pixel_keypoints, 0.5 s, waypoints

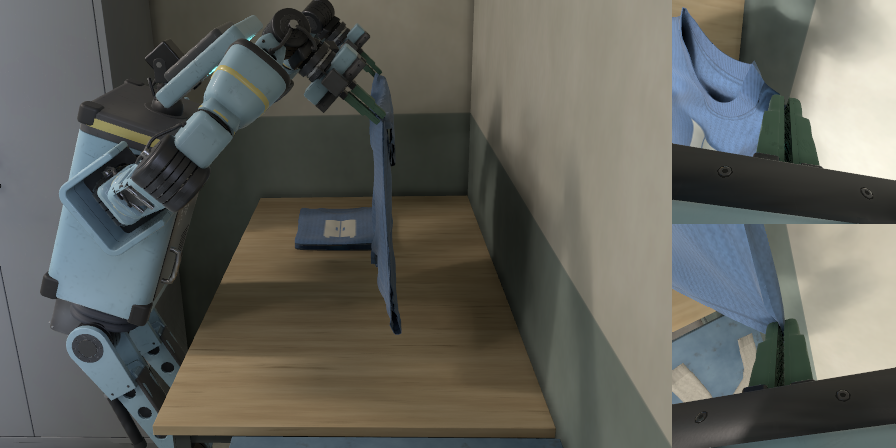R 71 -192 1287, 75 62 21, 66 -69 -30, 3. L 104 -395 1905, 73 65 21, 68 -67 -29, 3. Base. Camera 831, -3 -94 -34

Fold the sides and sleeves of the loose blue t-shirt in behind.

R485249490536321488543308490 L504227501541272501537278500 B500500500
